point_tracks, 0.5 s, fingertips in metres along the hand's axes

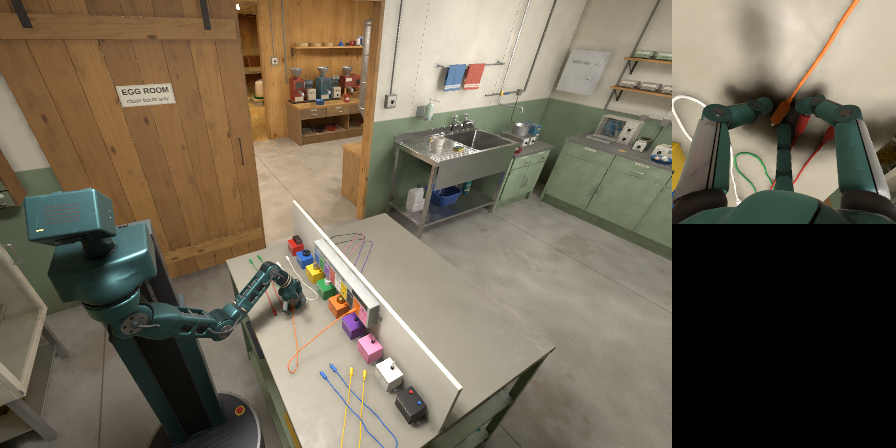R -197 369 1356, -3 83 56, -98 10 -19, 32, tips 0 -25 152, 21 12 151, -21 12 151. Base. Camera 1943, 3 -83 -56
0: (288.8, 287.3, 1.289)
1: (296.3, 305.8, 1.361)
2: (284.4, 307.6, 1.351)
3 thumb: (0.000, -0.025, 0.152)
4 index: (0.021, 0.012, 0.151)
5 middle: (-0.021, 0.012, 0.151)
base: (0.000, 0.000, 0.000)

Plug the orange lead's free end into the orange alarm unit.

0: (288.8, 287.5, 1.290)
1: (294.4, 306.3, 1.360)
2: (286.1, 307.5, 1.353)
3 thumb: (0.000, -0.019, 0.150)
4 index: (0.014, 0.008, 0.149)
5 middle: (-0.014, 0.008, 0.149)
